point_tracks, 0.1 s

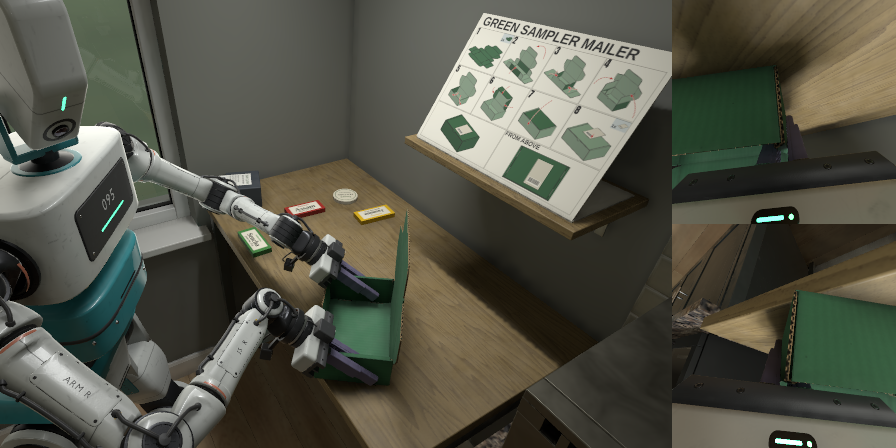R 68 300 895, 79 56 26, 12 -55 83, 9. L 88 164 1082, 78 57 27, 11 -55 83, 10. Base. Camera 775, 2 -83 -56
0: (321.4, 344.0, 0.863)
1: (368.7, 379.4, 0.882)
2: (369.5, 367.3, 0.907)
10: (332.7, 264.2, 1.050)
11: (371.7, 287.0, 1.095)
12: (371.1, 295.3, 1.070)
base: (0.000, 0.000, 0.000)

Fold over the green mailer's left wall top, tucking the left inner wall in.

0: (319.1, 344.0, 0.863)
1: (366.8, 376.4, 0.889)
2: (367.0, 365.9, 0.909)
10: (334.4, 266.9, 1.055)
11: (373.6, 288.0, 1.102)
12: (373.5, 296.0, 1.079)
